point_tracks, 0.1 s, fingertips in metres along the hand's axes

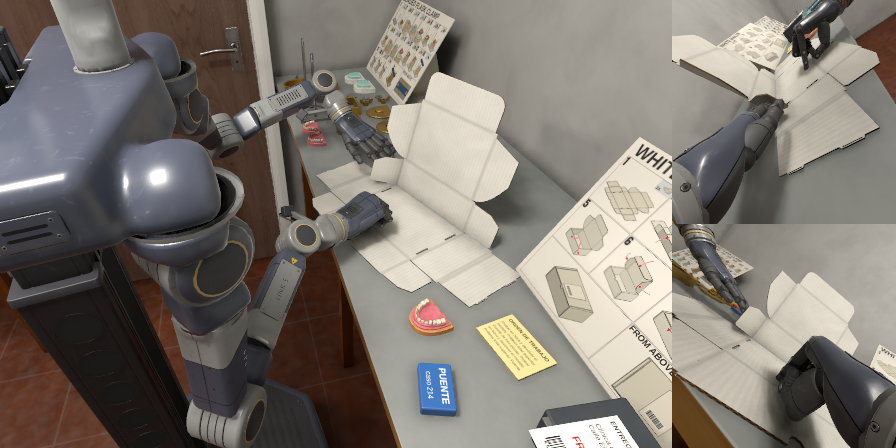R 93 -9 951, 53 29 79, 54 -84 -6, 0, tips 21 44 81, 17 49 125, 6 44 74, -10 40 66, -22 39 60. L 69 -153 1149, 24 84 48, -59 -27 76, 30, tips 55 -104 74, 26 -143 97, 4 -154 102, -17 -145 97, -40 -123 85. Base. Camera 598, -3 -78 -62
0: (349.5, 201.1, 0.856)
1: (374.4, 222.9, 0.952)
2: (379.4, 215.4, 0.951)
3 thumb: (0.021, 0.044, 0.081)
4 index: (0.017, 0.049, 0.125)
5 middle: (0.006, 0.044, 0.074)
6 ring: (-0.010, 0.040, 0.066)
7 little: (-0.022, 0.039, 0.060)
10: (351.0, 123.0, 1.090)
11: (355.0, 164.3, 1.168)
12: (366.8, 167.5, 1.130)
13 thumb: (0.055, -0.104, 0.074)
14 index: (0.026, -0.143, 0.097)
15 middle: (0.004, -0.154, 0.102)
16 ring: (-0.017, -0.145, 0.097)
17 little: (-0.040, -0.123, 0.085)
base: (0.000, 0.000, 0.000)

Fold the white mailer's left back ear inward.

0: (350.6, 208.2, 0.869)
1: (374.2, 231.1, 0.964)
2: (379.3, 223.8, 0.963)
4 index: (0.024, 0.022, 0.110)
7 little: (-0.022, 0.038, 0.060)
10: (348.7, 128.7, 1.068)
11: (352.7, 170.5, 1.145)
12: (364.8, 174.0, 1.106)
14 index: (0.027, -0.144, 0.097)
17 little: (-0.040, -0.122, 0.085)
